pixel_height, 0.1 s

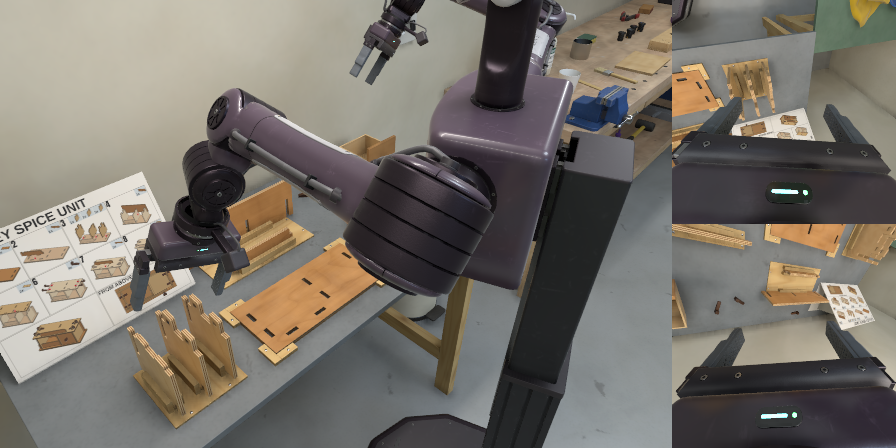R 62 491 1282, -51 82 -27, -36 -48 -80, 110. L -231 525 545, -37 93 -2, -76 -32 -57, 110. Base. Camera 901, -1 60 80, 100 1 0

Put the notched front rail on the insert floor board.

R354085391495488511500 L178292376500500500500 B500500500
